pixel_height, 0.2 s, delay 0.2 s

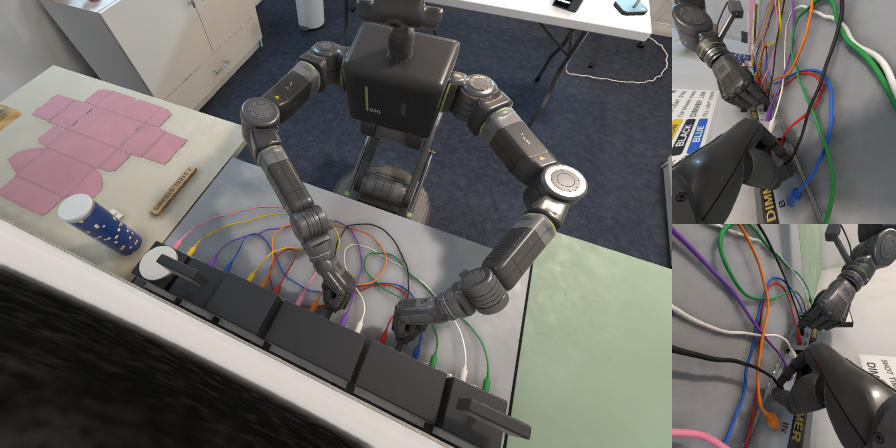R -33 752 187, -27 75 -61, 91 0 -41, 0, tips 18 36 125, 17 54 125, 6 44 68, -10 41 61, -21 40 55. L 130 753 115, -27 75 -60, 91 0 -41, 0, tips 17 -37 125, 17 -53 126, 6 -45 62, -10 -42 56, -22 -42 51. Base. Camera 789, -3 87 49, 100 3 0

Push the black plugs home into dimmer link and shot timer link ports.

R331305036500500500500t499503499i500498499m500500500r500500500l500500500 L402337036499499500500t499491497i501509496m500500501r500499501l500500500
